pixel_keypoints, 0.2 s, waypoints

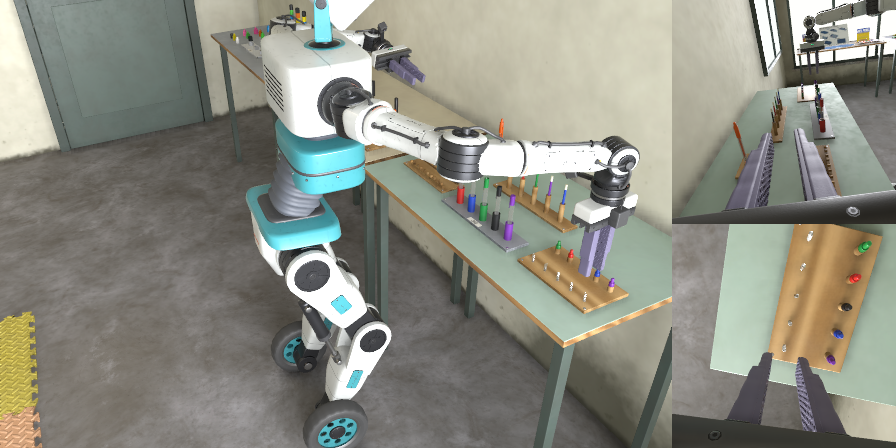R 540 89 1281, 4 84 53, 87 -29 39, 29. L 253 -454 1894, 52 63 -58, -85 31 -42, 26. Base. Camera 890, -4 -84 -54

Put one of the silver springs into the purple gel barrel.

R758526525741598526755589522 L557255500573285500585280500 B500500500
